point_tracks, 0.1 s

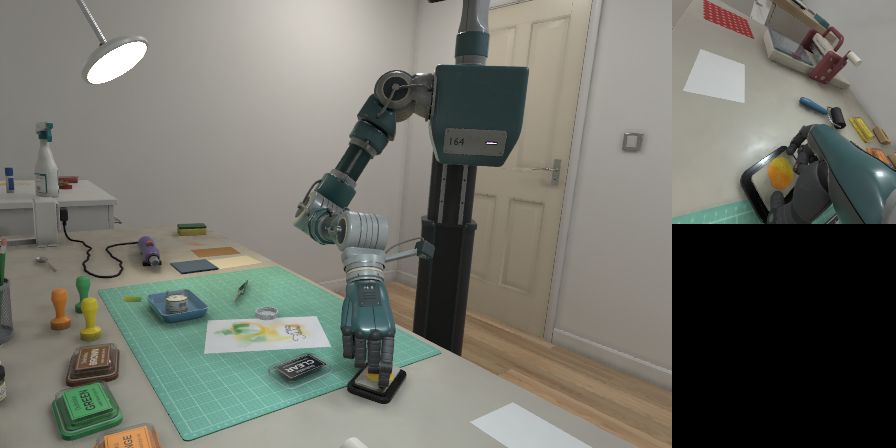R 65 226 680, 2 98 19, 3 19 -98, 34, tips 15 14 111, 15 82 113, 6 43 74, -10 40 66, -22 40 59. Camera 361, 5 -98 -18
0: (378.0, 297.2, 0.658)
1: (375.9, 364.1, 0.707)
2: (380.4, 382.5, 0.654)
3: (0.015, 0.014, 0.111)
4: (0.015, 0.082, 0.113)
5: (0.006, 0.043, 0.074)
6: (-0.010, 0.040, 0.066)
7: (-0.022, 0.040, 0.059)

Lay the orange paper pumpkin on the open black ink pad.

0: (377.5, 299.9, 0.659)
1: (375.1, 364.8, 0.713)
2: (380.1, 386.4, 0.652)
3: (0.014, 0.007, 0.114)
4: (0.015, 0.085, 0.115)
5: (0.006, 0.044, 0.074)
6: (-0.010, 0.040, 0.065)
7: (-0.022, 0.039, 0.059)
